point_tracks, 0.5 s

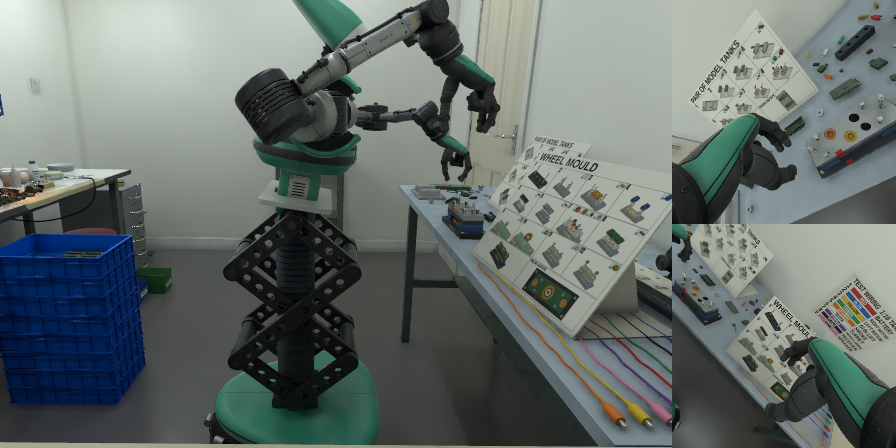R 255 -195 884, -1 96 26, 96 -6 27, 68, tips 15 5 124, 23 88 125, 6 88 125, -10 40 66, -21 39 59. L 375 -150 1409, -1 94 35, -100 0 -2, 27, tips 15 -26 125, 23 -68 126, 6 -68 125, -10 -41 66, -21 -39 59. Base. Camera 1164, 2 -97 -26
0: (468.8, 61.1, 0.852)
1: (443.5, 125.1, 0.872)
2: (482.7, 125.0, 0.896)
3: (0.015, 0.005, 0.124)
4: (0.023, 0.088, 0.125)
5: (0.006, 0.088, 0.125)
6: (-0.010, 0.040, 0.066)
7: (-0.021, 0.039, 0.059)
10: (457.2, 137.8, 1.367)
11: (445.9, 175.8, 1.408)
12: (460.7, 175.9, 1.409)
13: (0.015, -0.026, 0.125)
14: (0.023, -0.068, 0.126)
15: (0.006, -0.068, 0.125)
16: (-0.010, -0.041, 0.066)
17: (-0.021, -0.039, 0.059)
base: (0.000, 0.000, 0.000)

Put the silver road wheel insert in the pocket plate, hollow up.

0: (468.9, 61.1, 0.852)
1: (443.7, 125.3, 0.871)
2: (482.8, 125.1, 0.895)
10: (446.2, 137.5, 1.486)
11: (436.3, 172.7, 1.524)
12: (450.0, 172.8, 1.525)
13: (0.015, -0.025, 0.125)
16: (-0.010, -0.041, 0.065)
17: (-0.021, -0.040, 0.059)
